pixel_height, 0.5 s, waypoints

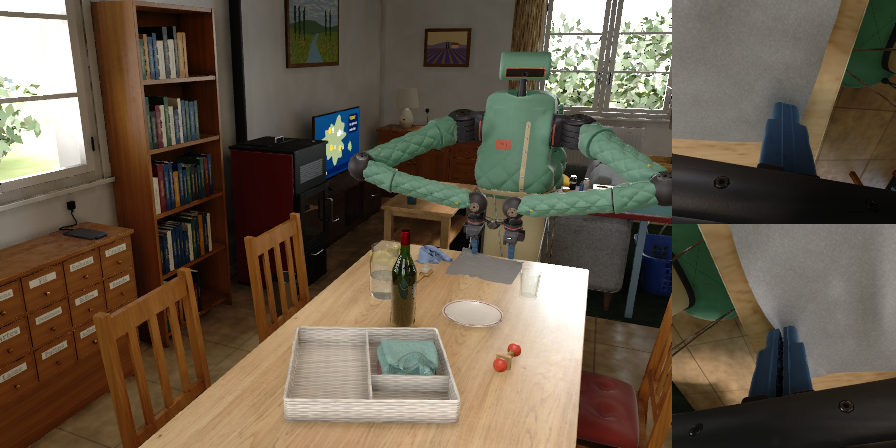R 566 777 2147, 9 98 16, -47 18 -87, 2. L 692 778 2078, 8 98 16, 47 -18 87, 0. Base. Camera 811, 0 30 95, 100 0 0

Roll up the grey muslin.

R474248036500500500504 L510254032496500502515 B500500500
